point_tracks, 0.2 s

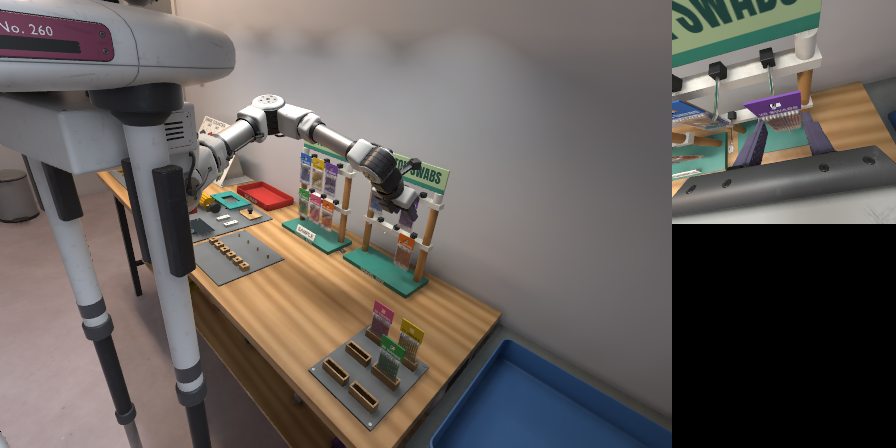R 194 -31 915, 44 46 77, 69 39 -62, 49. Base. Camera 1404, 10 -89 -45
0: (391.1, 188.8, 0.822)
1: (394.4, 207.4, 0.936)
2: (414.4, 216.3, 0.894)
base: (0.000, 0.000, 0.000)

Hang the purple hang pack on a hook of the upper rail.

0: (393.7, 188.7, 0.830)
1: (396.8, 207.2, 0.944)
2: (416.4, 215.9, 0.902)
